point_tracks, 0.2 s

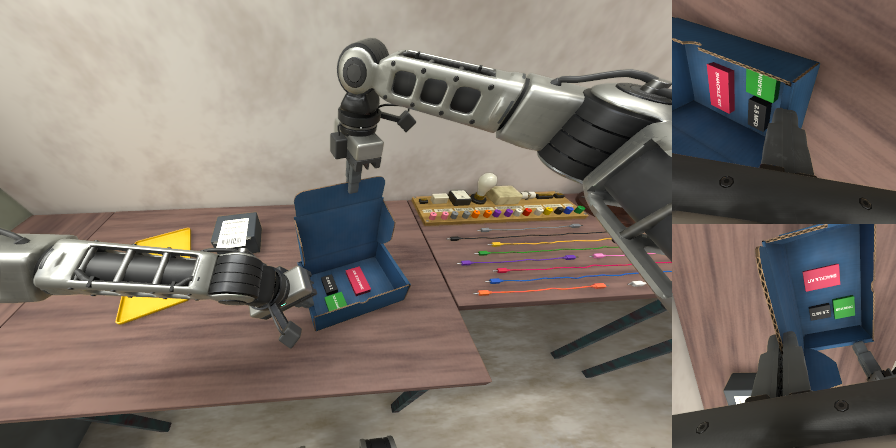R 34 -81 472, -3 68 73, 33 69 -64, 2. L -62 168 484, 36 44 82, -87 47 13, 0. Base. Camera 541, 0 -72 -69
0: (356.7, 128.2, 0.384)
1: (349.2, 181.7, 0.479)
2: (353.1, 187.8, 0.465)
10: (273.6, 289.7, 0.386)
11: (302.2, 302.6, 0.486)
12: (310.1, 298.6, 0.483)
base: (0.000, 0.000, 0.000)

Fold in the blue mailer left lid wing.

0: (361.3, 135.9, 0.376)
1: (349.2, 182.4, 0.480)
2: (352.6, 189.1, 0.470)
10: (275.2, 291.7, 0.392)
11: (302.2, 304.7, 0.492)
12: (310.0, 300.8, 0.490)
